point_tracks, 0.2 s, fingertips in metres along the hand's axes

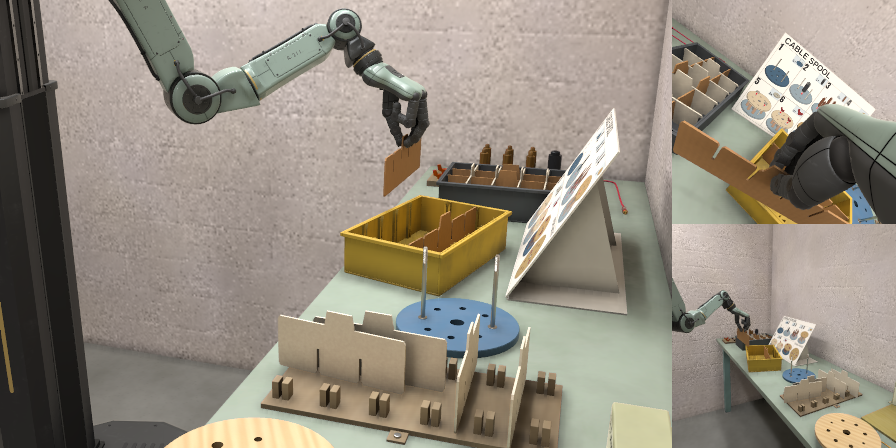R 148 -181 1605, 5 96 28, 93 6 -37, 0, tips 19 45 148, 30 63 150, 8 64 149, -13 51 69. Base. Camera 541, 0 -95 -31
0: (403.1, 80.2, 1.572)
1: (400.2, 137.4, 1.609)
2: (409.3, 137.6, 1.602)
3 thumb: (0.019, 0.045, 0.148)
4 index: (0.030, 0.063, 0.150)
5 middle: (0.008, 0.064, 0.149)
6 ring: (-0.013, 0.051, 0.069)
base: (0.000, 0.000, 0.000)

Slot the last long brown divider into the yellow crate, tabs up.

0: (408.2, 82.4, 1.527)
1: (404.7, 141.3, 1.562)
2: (413.7, 141.7, 1.553)
3 thumb: (0.020, 0.052, 0.146)
4 index: (0.029, 0.059, 0.149)
5 middle: (0.007, 0.062, 0.148)
6 ring: (-0.013, 0.051, 0.067)
